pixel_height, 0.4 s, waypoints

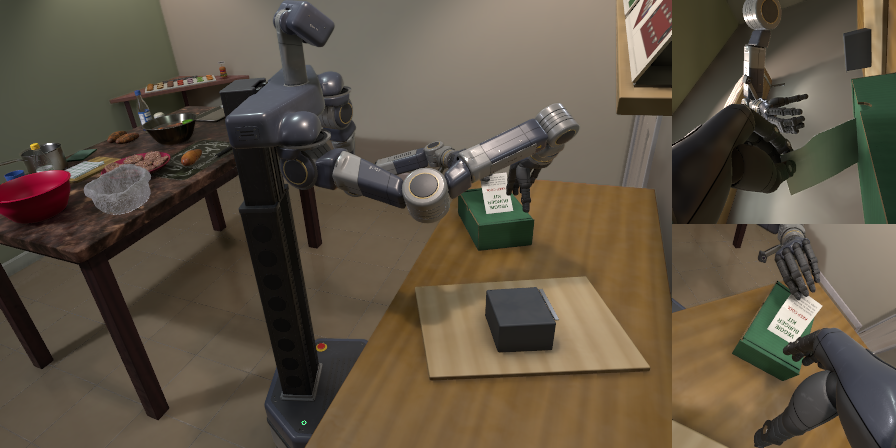R 388 553 1042, -7 100 -7, 1 7 100, 95, tips 15 -8 124, 21 101 126, 3 101 126, -13 102 122, -28 100 104. L 372 587 1259, 78 21 -58, 44 47 76, 0, tips 15 -42 124, 21 -53 125, 3 -51 124, -12 -49 122, -27 -50 109. Base. Camera 752, -5 48 87, 99 11 0

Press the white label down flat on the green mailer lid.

R508200164500500500499t500500501i500500500m500500500r500500500l500501499 L484182140505500500500t499490496i499507497m501504498r500500500l500499500 B500500500
